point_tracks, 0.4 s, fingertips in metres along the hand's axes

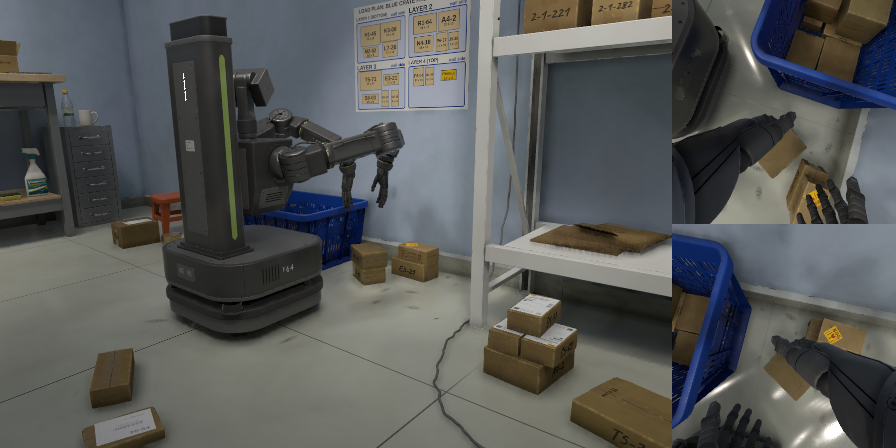R 123 -125 1974, -78 63 2, 55 67 50, 31, tips 58 74 73, 28 113 88, 5 121 93, -18 114 90, -39 96 77. L 95 -123 1965, 73 48 49, 60 -79 -14, 31, tips 57 -74 72, 27 -113 88, 5 -122 93, -18 -114 89, -40 -97 78. Base. Camera 673, -3 -97 -22
0: (389.7, 172.3, 1.971)
1: (362.7, 186.9, 1.961)
2: (369.4, 195.9, 1.987)
3 thumb: (0.058, 0.074, 0.073)
4 index: (0.028, 0.113, 0.088)
5 middle: (0.005, 0.121, 0.093)
6 ring: (-0.018, 0.114, 0.090)
7 little: (-0.039, 0.096, 0.077)
10: (336.8, 175.9, 1.907)
11: (363.0, 186.7, 1.962)
12: (355.1, 196.9, 1.969)
13 thumb: (0.057, -0.074, 0.072)
14 index: (0.027, -0.113, 0.088)
15 middle: (0.005, -0.122, 0.093)
16 ring: (-0.018, -0.114, 0.089)
17 little: (-0.040, -0.097, 0.078)
base: (0.000, 0.000, 0.000)

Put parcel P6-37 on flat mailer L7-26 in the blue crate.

0: (391.6, 176.9, 1.964)
1: (364.4, 191.5, 1.955)
2: (371.1, 200.4, 1.980)
3 thumb: (0.057, 0.074, 0.072)
5 middle: (0.005, 0.121, 0.094)
7 little: (-0.039, 0.096, 0.078)
10: (338.4, 180.8, 1.902)
11: (364.8, 191.4, 1.956)
12: (356.8, 201.8, 1.964)
13 thumb: (0.058, -0.074, 0.072)
17 little: (-0.040, -0.099, 0.075)
